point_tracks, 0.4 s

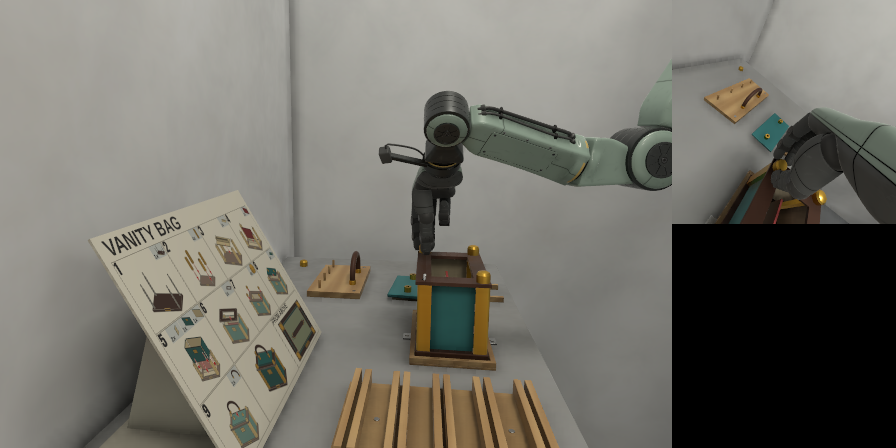R 170 36 989, 0 98 18, 10 -18 98, 17, tips 19 36 148, 31 72 150, 7 73 150, -13 52 67. Base. Camera 373, -1 -98 -18
0: (425.7, 179.2, 0.967)
1: (424.5, 243.9, 0.971)
2: (423.2, 239.7, 1.007)
3: (0.019, 0.036, 0.148)
4: (0.031, 0.072, 0.150)
5: (0.007, 0.073, 0.150)
6: (-0.013, 0.052, 0.067)
base: (0.000, 0.000, 0.000)

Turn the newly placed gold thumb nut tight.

0: (425.7, 179.4, 0.968)
1: (432.2, 244.3, 0.969)
2: (416.8, 239.7, 1.010)
3: (0.019, 0.033, 0.149)
4: (0.030, 0.080, 0.150)
5: (0.008, 0.079, 0.150)
6: (-0.013, 0.048, 0.078)
